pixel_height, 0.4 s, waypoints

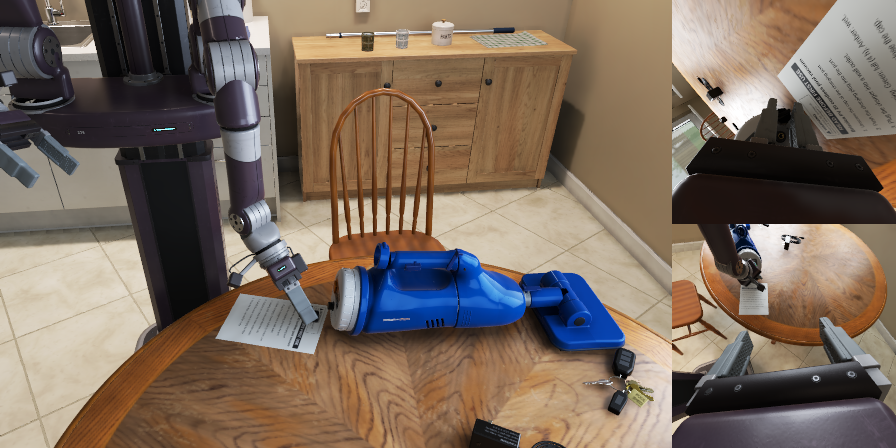R -481 420 813, 74 60 -30, -17 -27 -95, 94. L -54 718 785, 50 76 -42, -18 57 80, 22. Camera 769, 0 54 84, 100 0 0

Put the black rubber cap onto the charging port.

R049170349500500500500 L307311055500500500478
